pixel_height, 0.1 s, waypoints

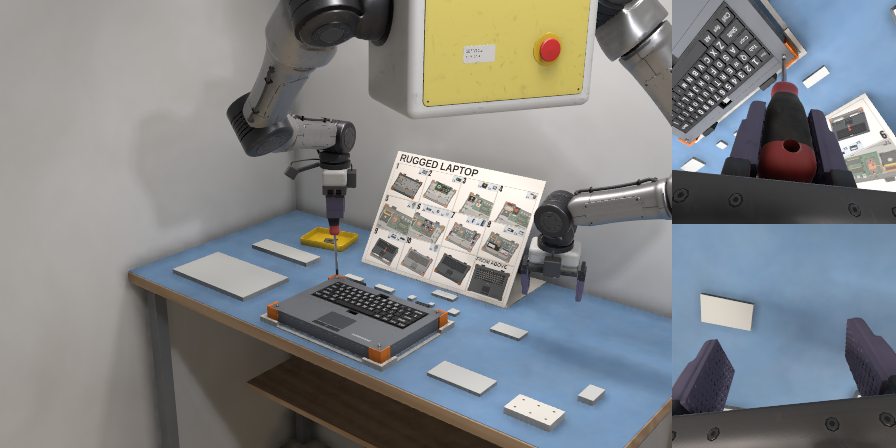R 430 709 1544, 6 98 17, 94 0 -34, 94. L -8 625 1800, 0 100 0, 5 0 100, 31. Base. Camera 829, 0 34 94, 100 1 0

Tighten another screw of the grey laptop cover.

R551287121500500500500 L335212197500503500491 B501500500
